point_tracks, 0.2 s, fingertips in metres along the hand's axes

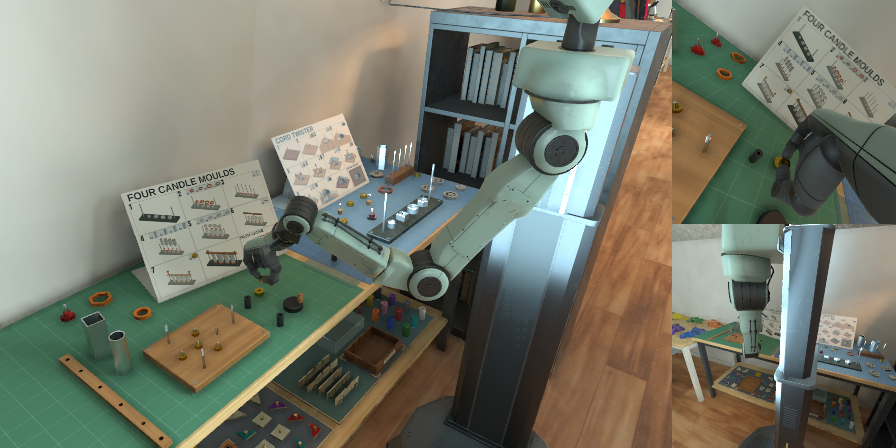R -191 146 1284, -3 88 48, -73 -34 59, 4, tips 22 40 128, 24 71 130, 8 54 76, -13 52 67. Base. Camera 821, 3 -88 -47
0: (259.5, 239.5, 1.227)
1: (264.5, 281.1, 1.277)
2: (258.7, 277.4, 1.291)
3 thumb: (0.022, 0.040, 0.128)
4 index: (0.024, 0.071, 0.130)
5 middle: (0.008, 0.054, 0.076)
6 ring: (-0.013, 0.052, 0.067)
base: (0.000, 0.000, 0.000)

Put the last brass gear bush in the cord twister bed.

0: (245.4, 246.0, 1.186)
1: (250.7, 288.4, 1.238)
2: (245.5, 285.2, 1.249)
3 thumb: (0.023, 0.045, 0.126)
4 index: (0.025, 0.065, 0.128)
5 middle: (0.008, 0.053, 0.077)
